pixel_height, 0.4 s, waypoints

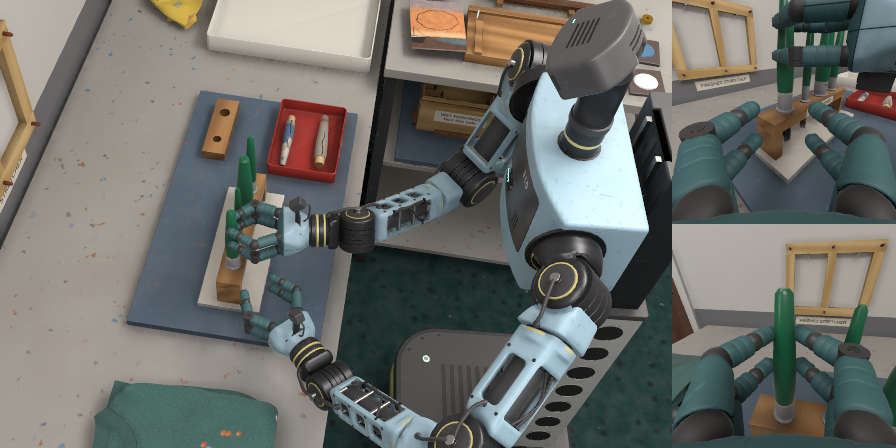R -93 1261 887, -100 2 -4, -4 0 100, 14, tips 19 -14 130, 19 16 131, -19 18 131, -19 -17 130. L -43 1341 809, -59 0 81, 81 0 59, 45, tips 19 30 131, 19 -30 131, -19 -30 131, -19 30 131. Base. Camera 1469, 6 81 59, 100 -7 0

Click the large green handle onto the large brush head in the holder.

R251229211500500500503t500498500i500502500m500502500r500497500 L268300141500500500515t500508500i500492500m500492500r500508500 B500500500
